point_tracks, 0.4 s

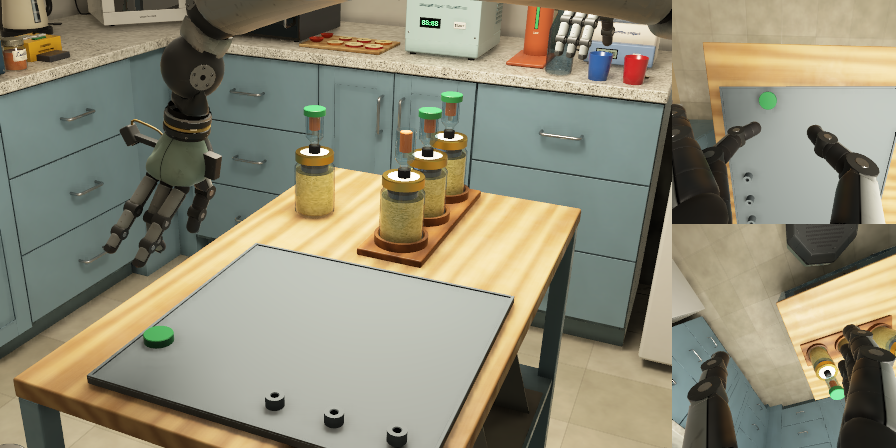R 466 -332 1470, -1 92 40, -67 29 -68, 126, tips 0 -75 145, 23 74 147, 0 74 147, -23 74 147. L -215 10 1085, -18 86 47, 47 -35 81, 53, tips 0 36 145, 23 -103 129, 0 -34 146, -23 -102 129. Base. Camera 615, 1 -92 -40
0: (598.5, -26.0, 1.422)
1: (606.5, 36.7, 1.520)
2: (570.6, 47.7, 1.420)
3: (0.000, -0.075, 0.145)
4: (0.023, 0.074, 0.147)
5: (0.000, 0.074, 0.147)
6: (-0.023, 0.074, 0.147)
10: (183.6, 150.2, 1.028)
11: (192.7, 221.1, 1.115)
12: (158.3, 240.3, 1.055)
13: (0.000, 0.036, 0.145)
14: (0.023, -0.103, 0.129)
15: (0.000, -0.034, 0.146)
16: (-0.023, -0.102, 0.129)
base: (0.000, 0.000, 0.000)

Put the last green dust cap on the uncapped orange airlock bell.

0: (598.4, -25.9, 1.422)
1: (606.4, 36.8, 1.520)
2: (570.5, 47.8, 1.420)
10: (167.2, 219.4, 1.040)
11: (169.5, 283.2, 1.127)
12: (140.9, 307.4, 1.064)
13: (0.000, 0.037, 0.145)
15: (0.000, -0.035, 0.146)
